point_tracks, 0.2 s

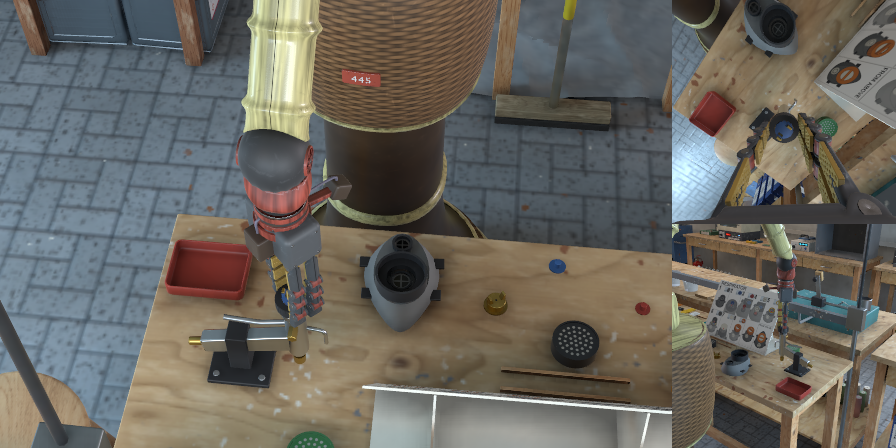R -57 91 1464, 4 60 80, 59 63 -50, 45. Camera 1405, -4 -61 -79
0: (284.4, 238.5, 1.369)
1: (277.2, 276.8, 1.481)
2: (305.6, 309.4, 1.448)

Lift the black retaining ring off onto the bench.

0: (284.2, 238.0, 1.369)
1: (272.7, 285.3, 1.473)
2: (310.6, 299.8, 1.456)
